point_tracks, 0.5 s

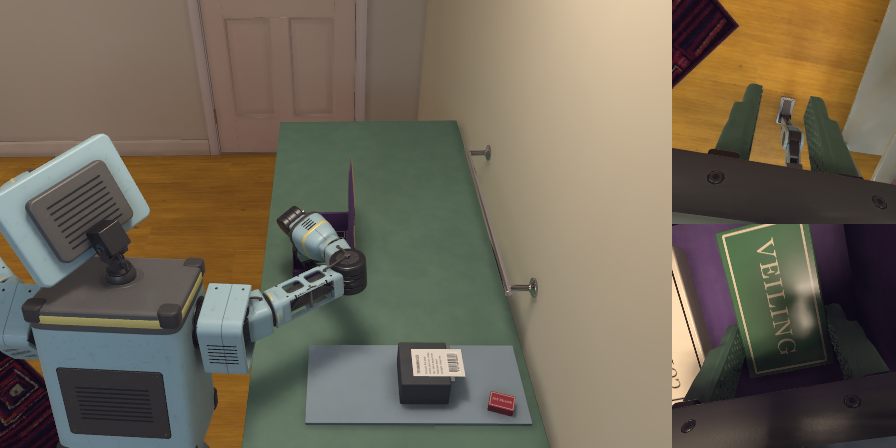R -49 142 2042, 39 72 57, 1 62 -79, 61. L -761 16 2014, 2 68 73, 100 0 -4, 34. Base. Camera 1435, -1 -77 -64
0: (303.5, 241.1, 1.973)
1: (319.4, 259.5, 2.074)
2: (319.2, 276.9, 2.010)
10: (77.9, 200.8, 1.927)
11: (98.6, 228.2, 2.013)
12: (81.4, 228.2, 2.015)
base: (0.000, 0.000, 0.000)

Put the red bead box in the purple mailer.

0: (303.7, 240.7, 1.972)
1: (319.6, 257.5, 2.079)
2: (319.3, 278.1, 2.003)
10: (77.9, 200.7, 1.927)
11: (98.6, 228.2, 2.013)
12: (81.5, 228.1, 2.015)
